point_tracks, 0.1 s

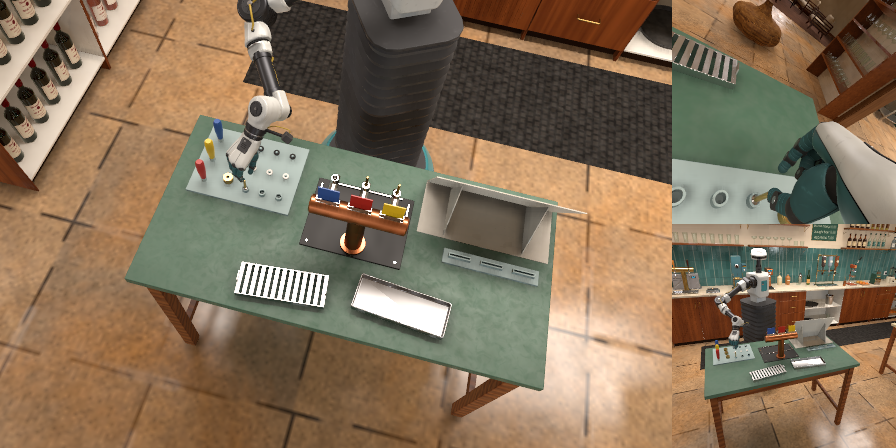R -272 -149 1681, -10 50 86, -60 67 -45, 10, tips 15 29 124, 15 65 125, 7 43 74, -10 40 66, -21 39 60. Base. Camera 1552, 6 -45 -89
0: (243.6, 149.8, 1.577)
1: (248.6, 170.8, 1.687)
2: (242.1, 176.9, 1.674)
3: (0.015, 0.029, 0.124)
4: (0.015, 0.065, 0.125)
5: (0.007, 0.043, 0.074)
6: (-0.010, 0.040, 0.066)
7: (-0.021, 0.039, 0.060)
base: (0.000, 0.000, 0.000)

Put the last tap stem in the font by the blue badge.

0: (240.6, 152.4, 1.604)
1: (245.8, 173.0, 1.714)
2: (239.1, 178.9, 1.701)
3: (0.015, 0.030, 0.124)
4: (0.015, 0.064, 0.125)
5: (0.007, 0.044, 0.073)
6: (-0.010, 0.041, 0.066)
